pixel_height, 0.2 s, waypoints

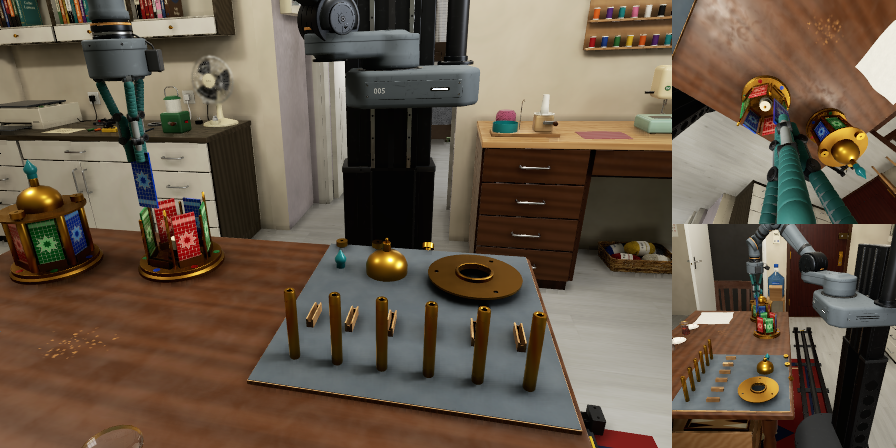R -375 175 816, 0 100 1, -38 0 -93, 8. Base. Camera 430, -1 37 93, 100 4 0

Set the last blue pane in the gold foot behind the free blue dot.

R141173219500500502492 B500500500
